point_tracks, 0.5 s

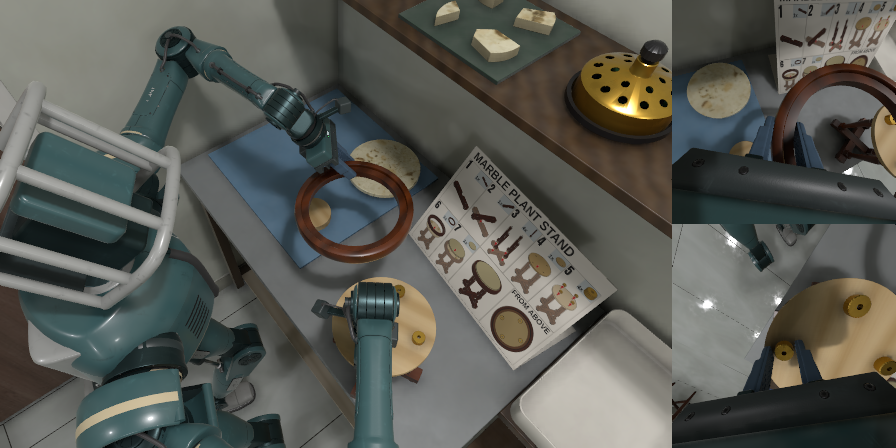R 57 235 859, 0 57 82, 9 -82 57, 31. L 27 -122 1010, 59 43 68, 6 82 -57, 28. Base. Camera 1073, -1 -56 -83
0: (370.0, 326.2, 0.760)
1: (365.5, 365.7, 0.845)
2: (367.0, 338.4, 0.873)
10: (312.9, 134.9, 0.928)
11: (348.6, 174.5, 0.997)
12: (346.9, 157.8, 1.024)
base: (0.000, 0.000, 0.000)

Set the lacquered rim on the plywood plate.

0: (370.3, 326.0, 0.761)
1: (374.9, 358.5, 0.852)
2: (358.0, 345.1, 0.866)
10: (312.5, 134.3, 0.928)
11: (347.9, 169.3, 1.004)
12: (347.2, 162.3, 1.015)
